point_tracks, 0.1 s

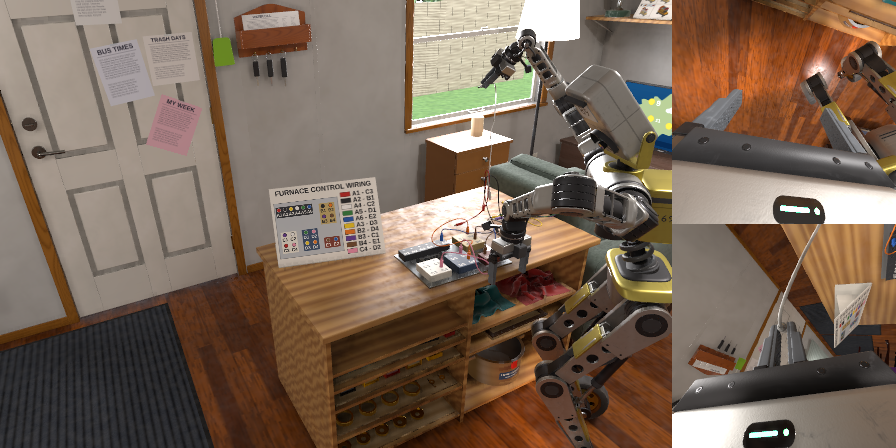R 565 -533 1874, -48 52 70, 2 81 -59, 11. L 509 148 1468, 5 89 45, 88 -25 40, 110. Base. Camera 990, -5 -89 -45
0: (507.2, 58.3, 1.790)
1: (483.3, 79.7, 1.883)
2: (484.9, 84.8, 1.865)
10: (511.0, 237.5, 1.414)
11: (522.4, 266.9, 1.494)
12: (489.7, 279.4, 1.442)
base: (0.000, 0.000, 0.000)

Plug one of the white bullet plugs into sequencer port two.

0: (507.1, 58.2, 1.790)
1: (483.6, 80.5, 1.880)
2: (484.6, 83.9, 1.868)
